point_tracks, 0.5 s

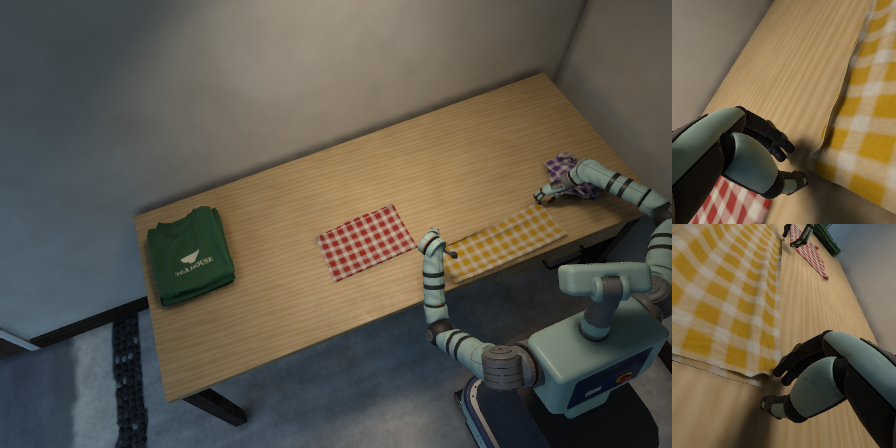R 785 -84 1793, 9 51 86, -99 0 10, 23, tips 13 22 105, 18 57 105, 4 57 105. L 355 76 1744, 10 49 87, -14 87 -47, 23, tips 13 -22 105, 17 -57 105, 3 -57 105. Base. Camera 2394, -9 -50 -86
0: (553.6, 182.0, 1.690)
1: (549.8, 200.5, 1.791)
2: (538.0, 200.6, 1.795)
3: (0.013, 0.022, 0.105)
4: (0.018, 0.057, 0.105)
5: (0.004, 0.057, 0.105)
10: (434.9, 227.9, 1.640)
11: (431.9, 248.9, 1.734)
12: (432.4, 238.5, 1.754)
13: (0.013, -0.022, 0.105)
14: (0.017, -0.057, 0.105)
15: (0.003, -0.057, 0.105)
base: (0.000, 0.000, 0.000)

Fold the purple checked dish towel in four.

0: (556.8, 166.4, 1.625)
1: (552.7, 187.9, 1.723)
2: (540.6, 185.1, 1.733)
3: (0.013, 0.021, 0.104)
5: (0.004, 0.056, 0.105)
10: (436.3, 210.1, 1.584)
11: (433.2, 232.9, 1.677)
12: (433.2, 222.3, 1.698)
15: (0.004, -0.058, 0.105)
